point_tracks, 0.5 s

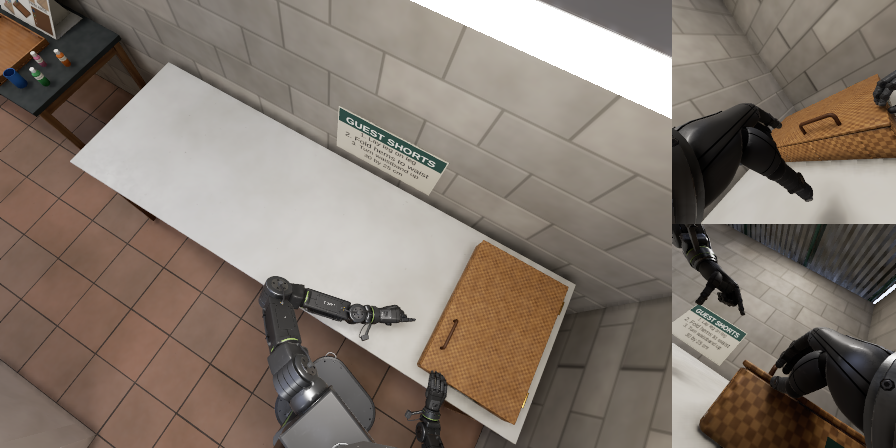R 365 572 1388, 16 -74 66, 13 -64 -75, 12, tips 13 28 104, 17 52 105, 3 52 105, -11 53 102, -23 54 92. L 246 367 1375, 57 37 73, -82 30 48, 60, tips 13 11 103, 13 -88 104, 6 -37 63, -8 -34 55, -18 -33 50. Base. Camera 1583, 3 -34 -94
0: (431.7, 407.8, 1.309)
1: (430.0, 375.4, 1.400)
2: (432.8, 372.6, 1.376)
3: (0.013, 0.028, 0.104)
4: (0.017, 0.052, 0.105)
5: (0.003, 0.052, 0.105)
6: (-0.011, 0.053, 0.102)
7: (-0.023, 0.054, 0.092)
10: (385.7, 314.8, 1.286)
11: (391.0, 322.6, 1.394)
12: (410.5, 319.0, 1.355)
13: (0.013, 0.011, 0.103)
14: (0.013, -0.088, 0.104)
15: (0.006, -0.037, 0.063)
16: (-0.008, -0.034, 0.055)
17: (-0.018, -0.033, 0.050)
base: (0.000, 0.000, 0.000)

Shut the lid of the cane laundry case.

0: (429.6, 413.5, 1.297)
1: (427.7, 380.8, 1.392)
2: (431.2, 377.3, 1.361)
3: (0.013, 0.021, 0.104)
4: (0.017, 0.058, 0.105)
5: (0.003, 0.058, 0.105)
6: (-0.011, 0.058, 0.102)
7: (-0.023, 0.060, 0.092)
10: (385.8, 314.8, 1.286)
11: (391.1, 322.6, 1.394)
12: (410.5, 319.0, 1.355)
13: (0.012, 0.010, 0.104)
14: (0.013, -0.089, 0.104)
15: (0.006, -0.037, 0.062)
